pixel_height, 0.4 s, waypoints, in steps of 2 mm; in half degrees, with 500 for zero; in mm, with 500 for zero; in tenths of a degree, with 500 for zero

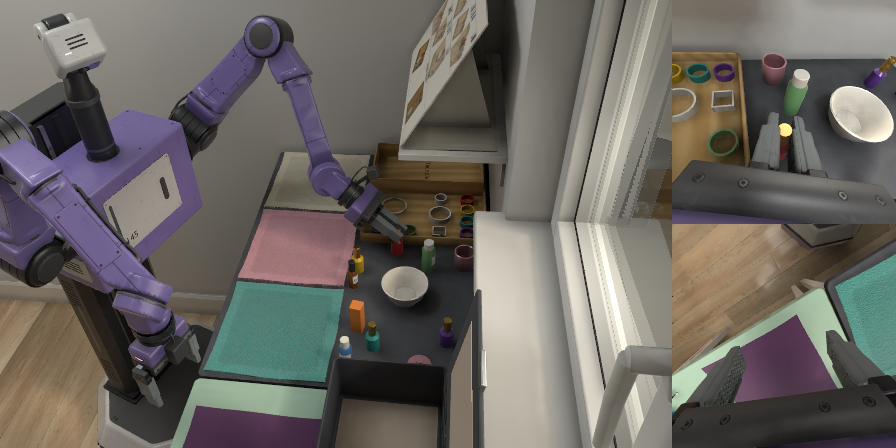R -355 940 689, 0 100 0, 49 0 87, 94. L 74 994 1102, 75 53 -39, -46 0 -89, 15. Base. Camera 1829, -5 66 75, 100 7 0

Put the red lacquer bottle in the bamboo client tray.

R173375445 L412210432500490500497 B500500500
